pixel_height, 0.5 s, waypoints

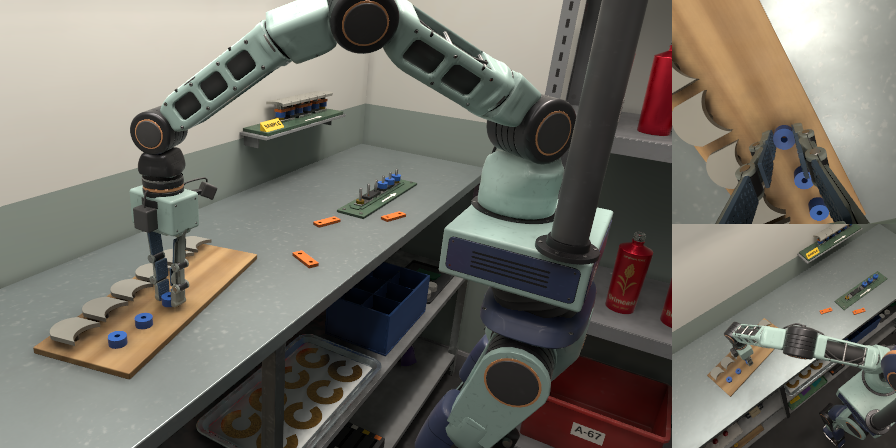R -259 490 848, 0 100 0, 86 0 -51, 25. Base. Camera 531, 2 38 92, 100 -6 0

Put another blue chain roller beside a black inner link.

R193243107500500500491 B500500500
